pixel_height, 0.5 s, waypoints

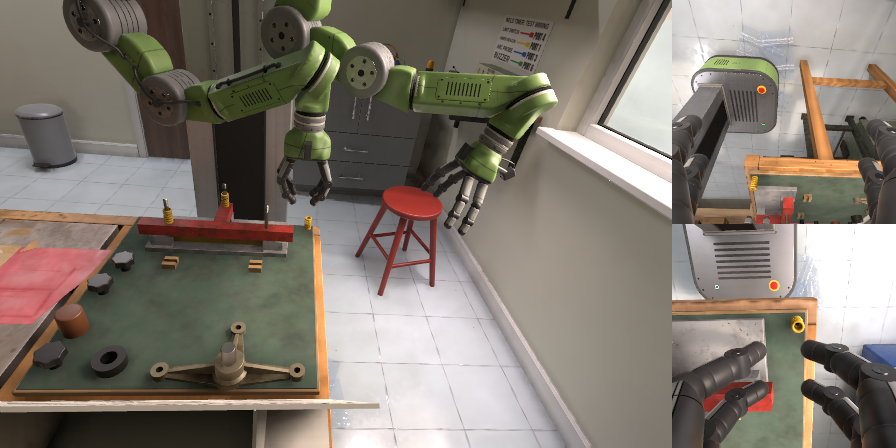R -27 373 665, -1 100 0, 100 1 8, 27, tips 18 -21 146, 18 21 147, -18 22 146, -18 -22 146. L 274 357 649, -37 93 -4, 11 0 -99, 126, tips 18 74 147, 18 -74 147, -18 -74 147, -18 74 147. Base. Camera 487, 6 55 83, 99 -12 0

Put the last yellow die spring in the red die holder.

R309212065499500498499i500500500m500500500r500501500 L442205130500500500500t500500500i500500500m500500500r500500500 B500500500
